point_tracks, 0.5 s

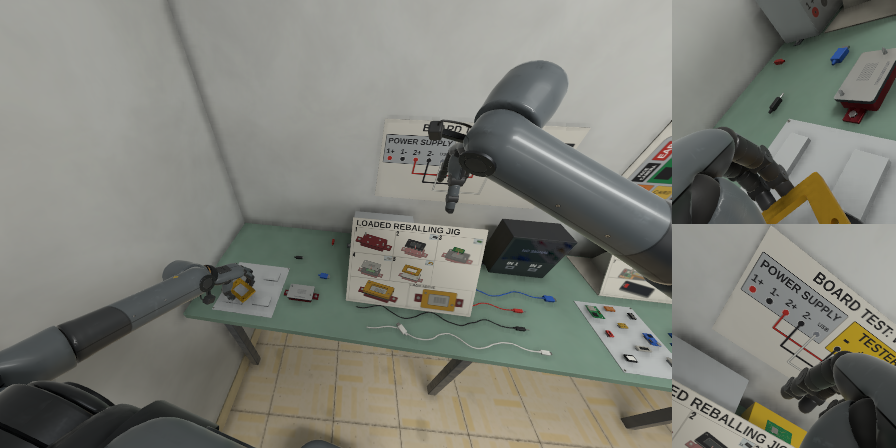R 241 -71 488, 0 75 66, 29 -63 72, 96, tips 17 -13 122, 29 106 123, 6 107 125, -18 107 121. L -328 225 787, 1 73 68, -59 56 -59, 51, tips 17 -12 124, 26 -79 124, 6 -79 124, -14 -42 57. Base. Camera 742, 0 -75 -66
0: (469.2, 133.1, 0.409)
1: (449.5, 205.3, 0.446)
2: (445.8, 176.7, 0.530)
3: (0.017, -0.013, 0.122)
4: (0.029, 0.106, 0.123)
5: (0.006, 0.107, 0.125)
6: (-0.018, 0.107, 0.121)
10: (228.9, 267.2, 0.705)
11: (231.6, 295.5, 0.767)
12: (248.6, 280.6, 0.808)
13: (0.017, -0.012, 0.124)
14: (0.026, -0.079, 0.124)
15: (0.006, -0.079, 0.124)
16: (-0.014, -0.042, 0.057)
base: (0.000, 0.000, 0.000)

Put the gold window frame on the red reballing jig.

0: (469.5, 133.2, 0.409)
1: (449.8, 205.3, 0.446)
2: (446.0, 176.8, 0.530)
10: (245.3, 263.9, 0.704)
11: (247.4, 287.3, 0.780)
12: (264.1, 283.7, 0.788)
13: (0.018, -0.028, 0.122)
14: (0.026, -0.071, 0.123)
15: (0.006, -0.070, 0.122)
16: (-0.013, -0.042, 0.057)
